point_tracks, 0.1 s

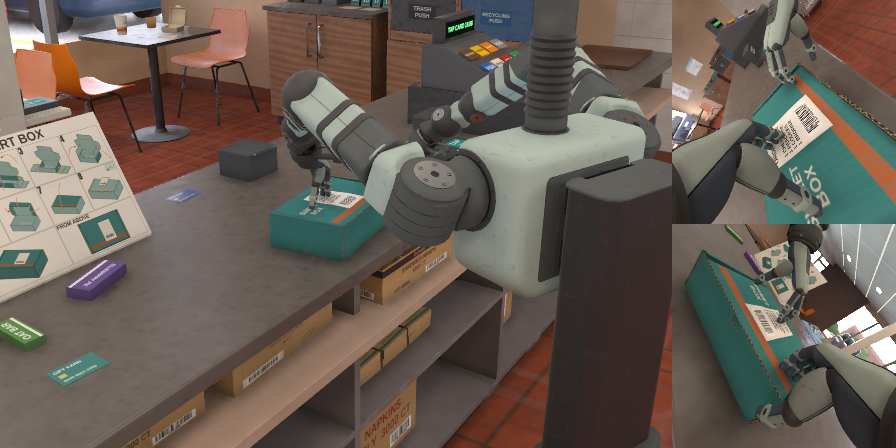R 118 -82 1798, -17 90 41, -98 -20 4, 53, tips 13 6 104, 18 72 105, 3 72 105, -11 72 102. L -36 -56 1713, -1 94 34, -29 32 -90, 81, tips 12 10 103, 17 -88 105, 3 -90 105, -11 -90 102. Base. Camera 1654, -2 -92 -39
0: (397.2, 137.7, 1.749)
1: (402.4, 190.4, 1.796)
2: (371.2, 184.1, 1.799)
3: (0.013, 0.006, 0.104)
4: (0.018, 0.072, 0.105)
5: (0.003, 0.072, 0.105)
6: (-0.011, 0.072, 0.102)
10: (318.9, 143.4, 1.672)
11: (311.1, 204.1, 1.667)
12: (325.4, 190.7, 1.758)
13: (0.012, 0.010, 0.103)
14: (0.017, -0.088, 0.105)
15: (0.003, -0.090, 0.105)
16: (-0.011, -0.090, 0.102)
base: (0.000, 0.000, 0.000)

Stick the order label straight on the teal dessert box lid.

0: (396.9, 139.6, 1.751)
1: (402.8, 192.3, 1.797)
2: (371.2, 186.2, 1.801)
3: (0.013, 0.007, 0.104)
5: (0.004, 0.074, 0.107)
10: (318.7, 145.0, 1.674)
11: (311.0, 205.6, 1.668)
12: (325.3, 192.7, 1.759)
13: (0.012, 0.010, 0.104)
14: (0.018, -0.090, 0.105)
